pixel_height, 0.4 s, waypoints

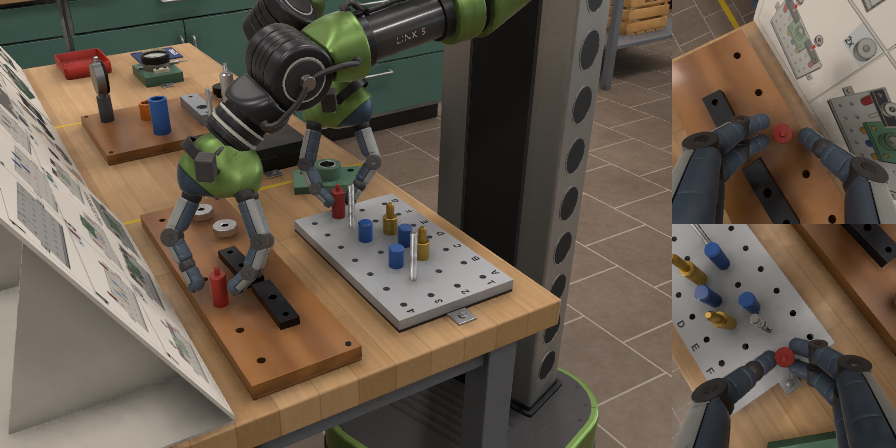R -10 421 846, -1 90 -43, -100 1 4, 10, tips 0 -14 145, 12 13 147, -12 11 147. L -140 420 652, -6 88 -46, -99 0 12, 28, tips 0 23 145, 12 -22 146, -12 -22 147. Base. Camera 468, -2 48 88, 100 3 0

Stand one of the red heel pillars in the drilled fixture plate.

R338193047500500500502t500498500i500502500m500502500 L216277048500500500489t500495500i500505500m500508499 B500500500
